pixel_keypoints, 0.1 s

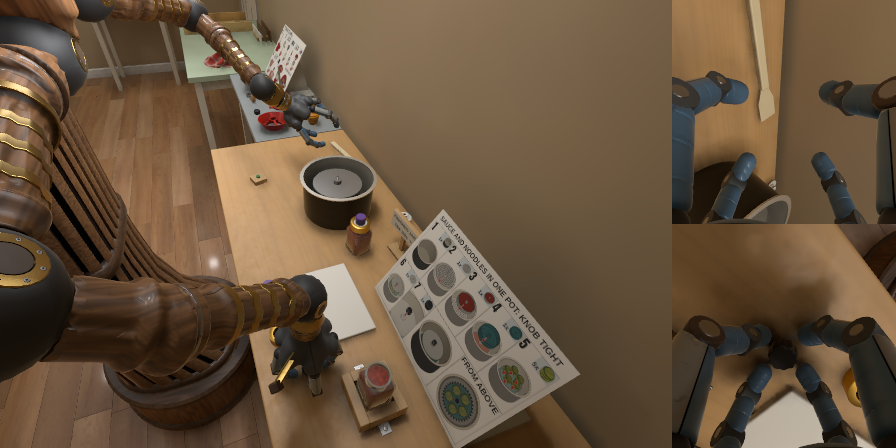R -65 332 787, -3 72 69, -32 -66 68, 44, tips 0 -31 179, 32 0 179, 0 32 179, -33 0 179. L -46 -363 1303, 70 31 65, 15 -95 28, 100, tips 0 60 179, 60 0 179, 0 -60 179, -59 0 179. Base. Camera 804, 3 -73 -69

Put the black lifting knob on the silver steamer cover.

R470676500474726510469700491t500512500i488500500m500488500r512500500 L463333500t500500500i500500500m500501500r500500500 B500500500
